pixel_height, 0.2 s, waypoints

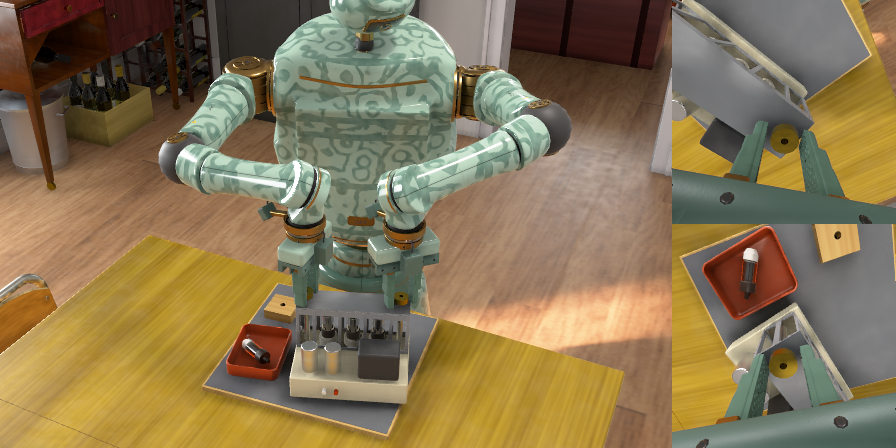R -55 876 1176, 0 100 0, 43 0 90, 33. L 107 875 1159, 0 100 0, 95 0 32, 33. Base. Camera 1042, 0 53 85, 100 0 0

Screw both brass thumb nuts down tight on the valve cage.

R305290168 L400296167500499500500 B500500500
